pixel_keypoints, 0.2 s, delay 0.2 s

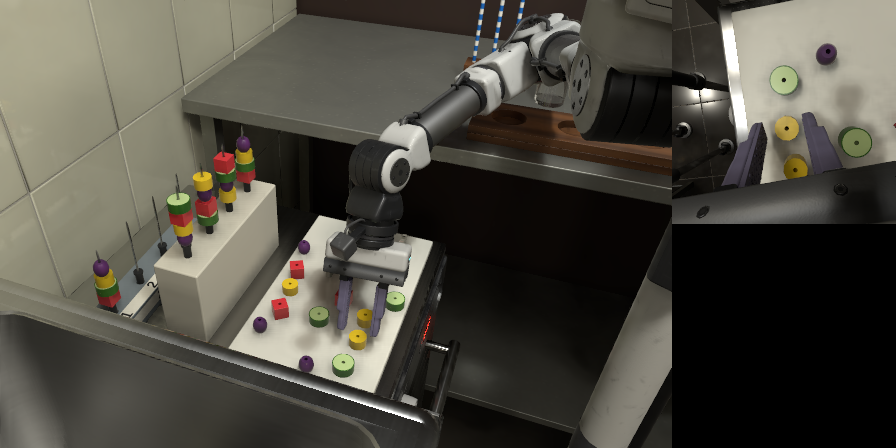R 32 139 839, -12 96 26, -96 -17 22, 36. Base. Camera 664, 1 -81 -59

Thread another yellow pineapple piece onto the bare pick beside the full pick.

R532543518540667517502655517 B500500500
